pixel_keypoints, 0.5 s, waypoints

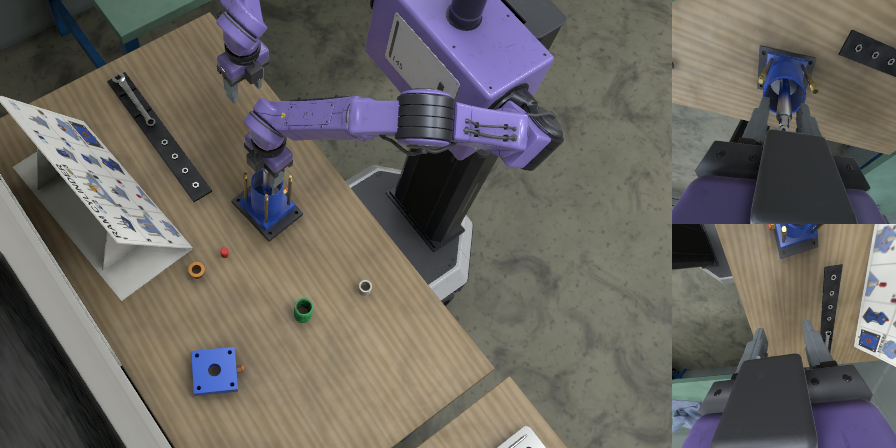R -192 -284 1677, -8 41 91, -77 55 -32, 52. L -143 -108 1696, -8 40 91, -69 -69 24, 40. Base. Camera 1688, 9 -41 -91

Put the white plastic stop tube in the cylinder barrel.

R407245500 L439365462 B500500500
